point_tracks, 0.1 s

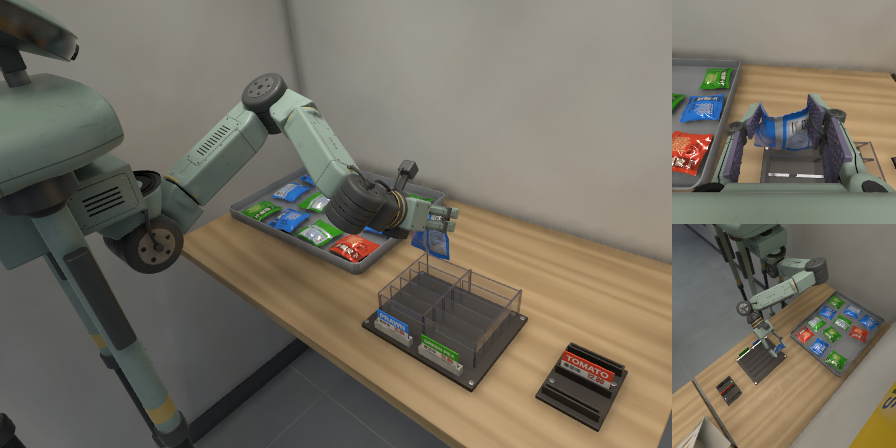R 188 -17 832, 65 5 75, 72 25 -64, 57. Base. Camera 1438, -12 -84 -53
0: (399.1, 209.6, 0.741)
1: (416.1, 209.7, 0.857)
2: (451.1, 219.2, 0.807)
base: (0.000, 0.000, 0.000)

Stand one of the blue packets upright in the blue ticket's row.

0: (409.4, 225.8, 0.731)
1: (427.6, 216.8, 0.843)
2: (463.2, 228.8, 0.793)
